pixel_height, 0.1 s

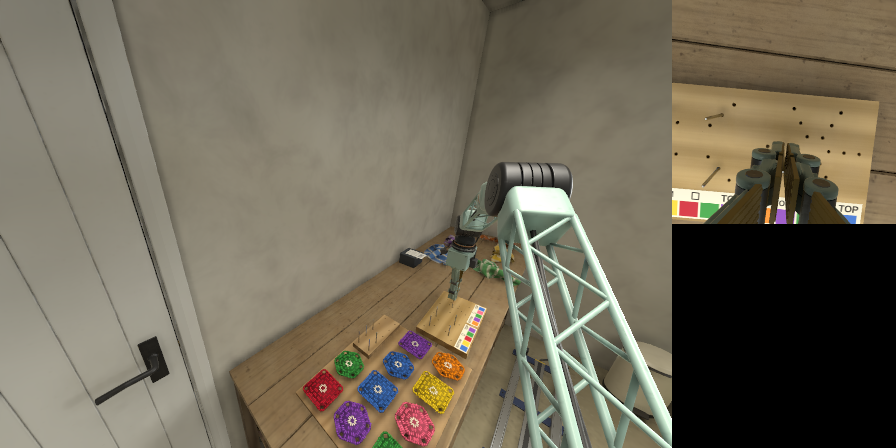R 544 664 866, 0 100 0, 72 0 70, 2. Base. Camera 776, 0 34 94, 100 0 0

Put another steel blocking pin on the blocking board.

R452294108500500500498 B500500500
